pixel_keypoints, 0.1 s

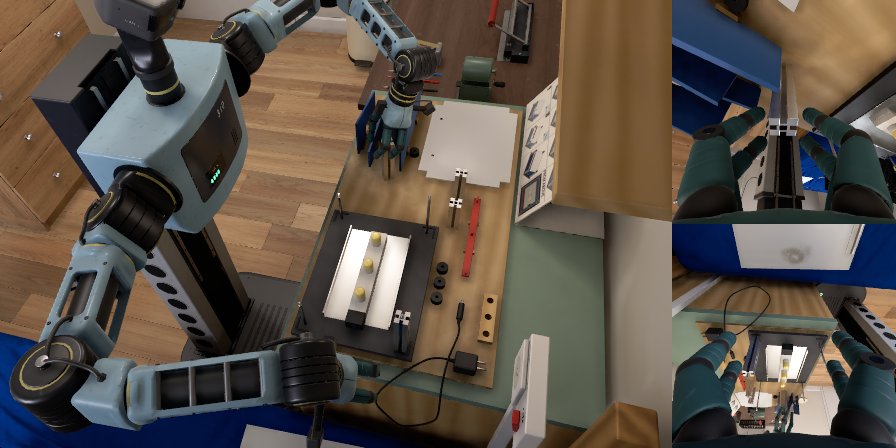R 0 241 808, 14 32 94, -98 -9 18, 100, tips 18 -58 131, 19 58 131, -19 58 131, -19 -58 131. L 107 -185 1225, -25 65 72, 23 76 -61, 38, tips 18 27 131, 19 -27 131, -19 -27 131, -19 27 131. Base. Camera 1793, -9 -60 -79

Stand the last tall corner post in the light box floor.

R487725500536738501464721500t500500500i500500500m500500500r500500500 L561320500547392502541372498t500495500i500506500m500505500r500495500 B500500500
